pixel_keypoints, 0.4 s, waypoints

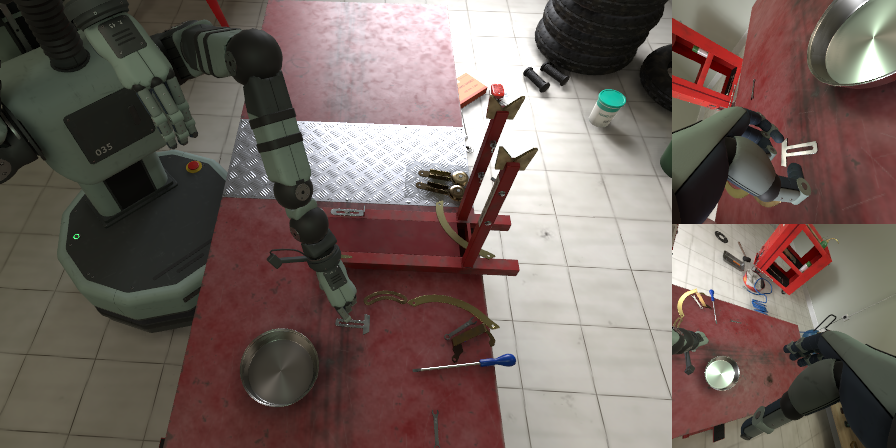R -208 -139 590, 0 56 83, 67 62 -42, 81, tips 13 -10 103, 18 89 104, 3 90 105, -11 90 102. L 2 164 971, 6 50 87, -52 -72 45, 18, tips 14 -18 90, 14 -62 91, 5 -36 63, -8 -33 56. Camera 945, 0 -56 -83

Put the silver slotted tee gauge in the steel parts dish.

R297198500310299500353363500 L514591497512618494516640494t500499500i500504499m500500500r500500500
